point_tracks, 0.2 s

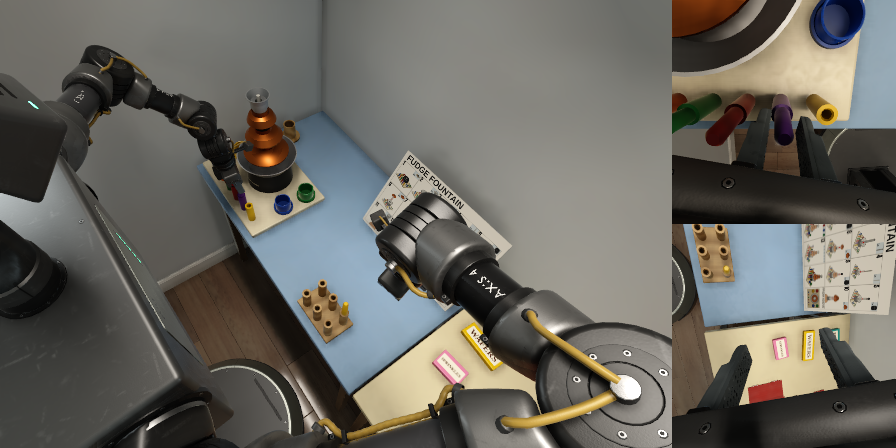R 134 93 714, 13 26 96, 67 -73 10, 68. L -317 -124 1247, 12 48 87, 39 78 -49, 26. Base. Camera 1867, 4 -55 -83
0: (410.1, 262.0, 0.599)
1: (391.2, 289.9, 0.709)
2: (421.8, 255.0, 0.718)
10: (224.8, 162.3, 1.143)
11: (240.3, 190.2, 1.236)
12: (236.6, 179.9, 1.258)
base: (0.000, 0.000, 0.000)

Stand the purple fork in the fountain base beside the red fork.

0: (410.2, 262.0, 0.599)
1: (391.3, 289.8, 0.709)
2: (421.8, 255.0, 0.718)
10: (224.8, 162.3, 1.143)
11: (240.6, 190.7, 1.235)
12: (236.4, 179.4, 1.259)
